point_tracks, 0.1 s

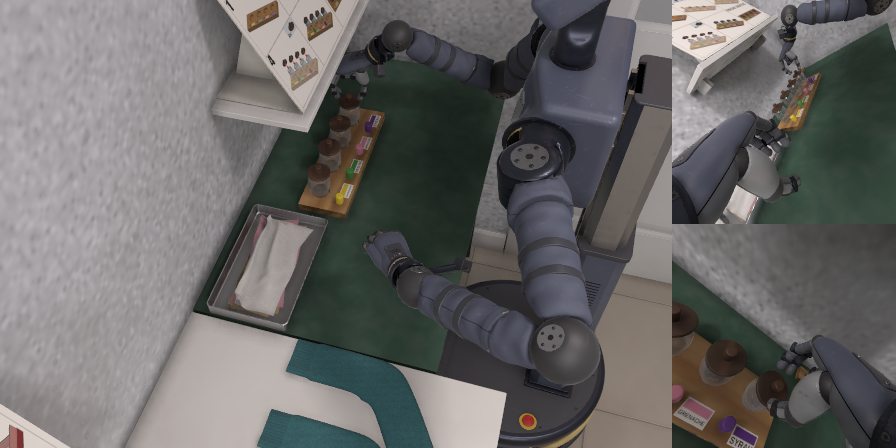R 33 -332 1845, -2 60 80, -97 -21 13, 41, tips 15 19 124, 24 75 125, 6 76 125, -10 41 63, -22 39 56. L 112 74 1477, -6 32 95, 31 91 -29, 40, tips 15 -19 124, 21 -74 125, 4 -74 126, -13 -75 122, -28 -77 110. Base. Camera 1372, -5 -61 -79
0: (350.0, 56.2, 1.748)
1: (359.8, 95.2, 1.841)
2: (336.4, 90.7, 1.848)
3: (0.015, 0.019, 0.124)
4: (0.024, 0.075, 0.125)
5: (0.006, 0.076, 0.125)
6: (-0.010, 0.041, 0.063)
7: (-0.022, 0.039, 0.056)
10: (398.4, 241.9, 1.364)
11: (394.7, 272.7, 1.468)
12: (385.0, 245.7, 1.486)
13: (0.015, -0.019, 0.124)
14: (0.021, -0.074, 0.125)
15: (0.004, -0.074, 0.126)
16: (-0.013, -0.075, 0.122)
17: (-0.028, -0.077, 0.110)
base: (0.000, 0.000, 0.000)

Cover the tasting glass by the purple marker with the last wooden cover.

0: (351.0, 50.4, 1.735)
1: (368.0, 91.5, 1.825)
2: (330.1, 84.1, 1.838)
3: (0.015, -0.001, 0.124)
4: (0.024, 0.094, 0.125)
5: (0.006, 0.095, 0.125)
6: (-0.010, 0.042, 0.064)
7: (-0.022, 0.039, 0.059)
10: (398.4, 241.9, 1.364)
11: (394.7, 272.7, 1.469)
12: (385.0, 245.7, 1.486)
13: (0.015, -0.020, 0.124)
15: (0.004, -0.074, 0.125)
17: (-0.027, -0.076, 0.109)
